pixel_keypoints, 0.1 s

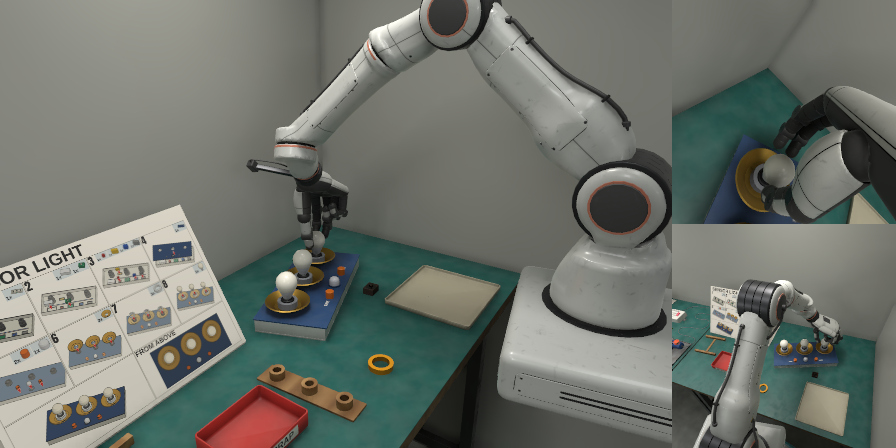R -52 28 1245, 2 93 38, 34 -36 87, 52, tips 21 30 177, 34 104 178, 9 103 178, -14 57 92, -31 57 82. Base. Camera 594, -1 -93 -37

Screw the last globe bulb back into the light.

R477446499479523500478508498t500503500i500498500m500497500r500500502l501499502 B500500500
